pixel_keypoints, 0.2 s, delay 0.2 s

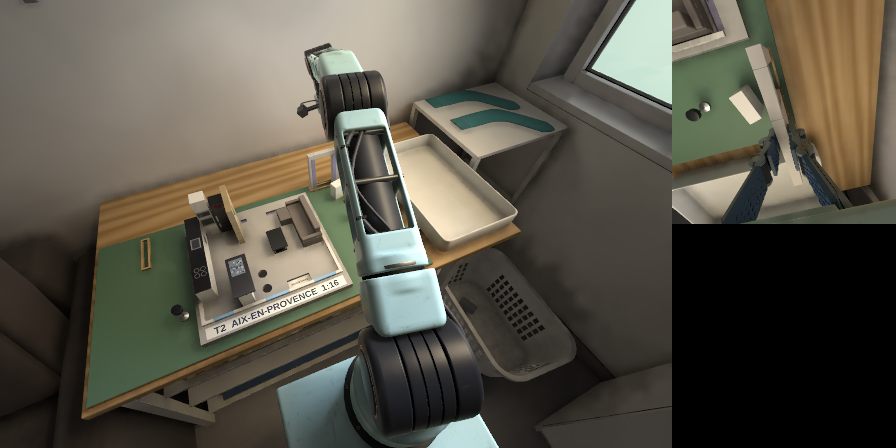R 17 -242 934, 19 54 82, -41 -72 57, 14. Base. Camera 730, 0 -63 -78

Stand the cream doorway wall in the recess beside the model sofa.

R497332485506383490503378482 B500500500
